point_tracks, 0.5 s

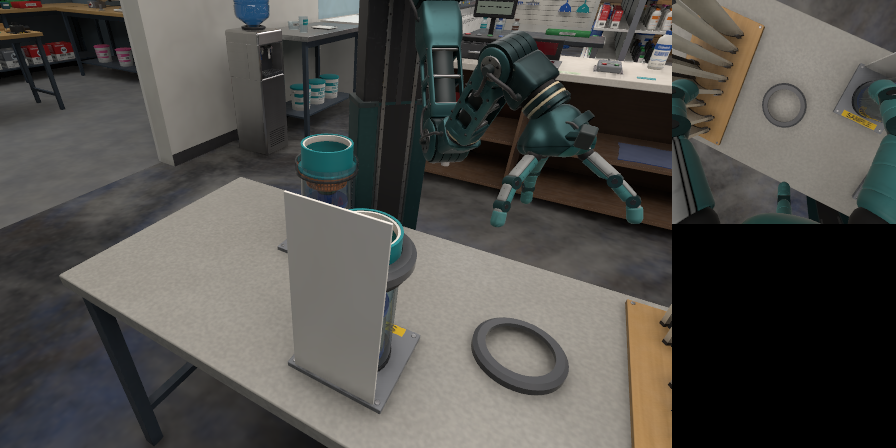R 323 -12 598, 6 97 24, -80 -10 59, 148, tips 0 -102 140, 88 51 141, -88 51 141. Base. Camera 620, 1 -84 -54
0: (554.4, 133.8, 0.569)
1: (615.9, 220.1, 0.548)
2: (491.1, 210.3, 0.648)
3: (0.000, -0.102, 0.140)
4: (0.088, 0.051, 0.141)
5: (-0.088, 0.051, 0.141)
base: (0.000, 0.000, 0.000)

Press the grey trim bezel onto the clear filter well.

0: (551.8, 133.1, 0.570)
1: (613.5, 219.0, 0.549)
2: (489.2, 209.7, 0.648)
4: (0.088, 0.052, 0.140)
base: (0.018, 0.000, 0.024)
